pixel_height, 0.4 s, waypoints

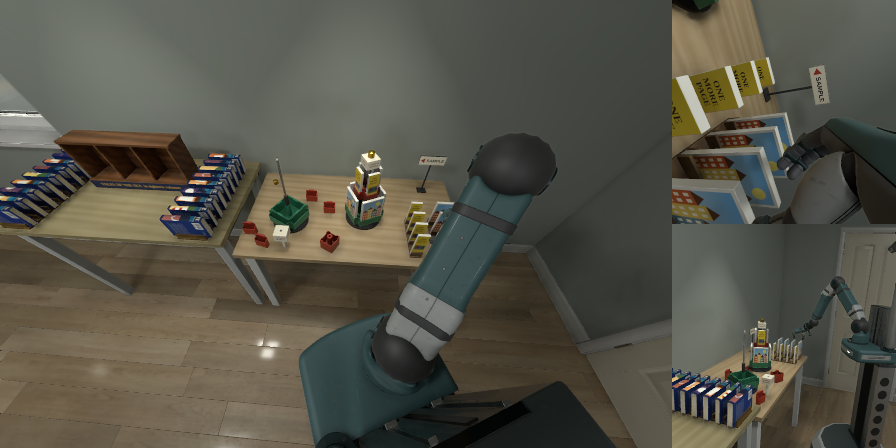R 458 676 540, 56 82 5, 1 -7 100, 53, tips 15 15 125, 21 83 126, 4 82 125. Base. Head -19 50. Camera 873, 0 77 64, 100 0 0

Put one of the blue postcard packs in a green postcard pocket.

R462228195500505499483t500509499i500488500m500491499 B500500500 E500500
